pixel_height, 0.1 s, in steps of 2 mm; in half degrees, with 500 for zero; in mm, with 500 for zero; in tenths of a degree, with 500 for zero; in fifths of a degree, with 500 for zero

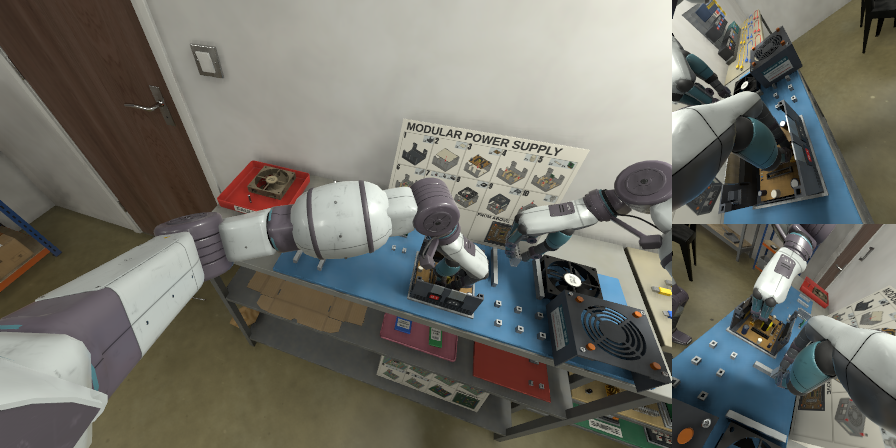R 439 563 407, -1 100 0, -95 -1 32, 0, tips 22 45 153, 24 75 154, 9 56 78. L 264 610 351, -9 99 6, -98 -10 16, 0, tips 21 -47 153, 25 -63 153, 9 -56 78. Base. Head 14 48. Camera 1517, 0 75 67, 100 0 0

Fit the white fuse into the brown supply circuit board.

R520253477t501508498i501491498m500500500 L448284453500500500501t502490497i501506498m500500500 B500500500
